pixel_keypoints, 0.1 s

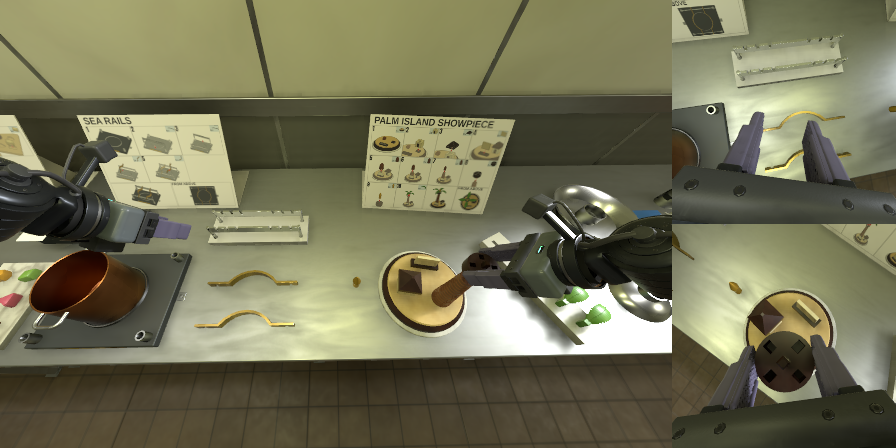R 274 79 421, -33 21 92, 71 -59 39, 56. L -309 7 419, 14 15 98, 95 25 -17, 43. Base. Camera 634, 0 -56 -83

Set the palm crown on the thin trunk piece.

R722556506634581507651544502
